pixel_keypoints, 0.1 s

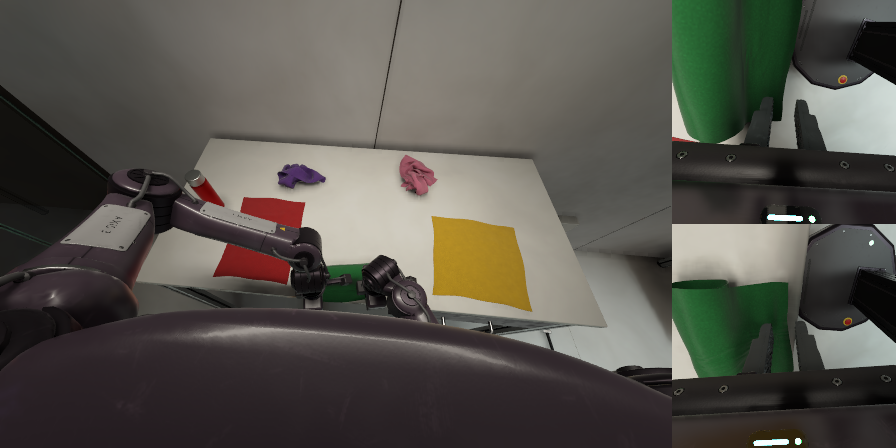R 100 215 701, 0 50 87, 7 87 -50, 22. L -60 223 694, 0 50 86, 7 86 -50, 22. Base. Head 5 60. Camera 1640, 0 -50 -87

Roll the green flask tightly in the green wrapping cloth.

R538587473532593477534615477 L475592474 B500500500 E501500
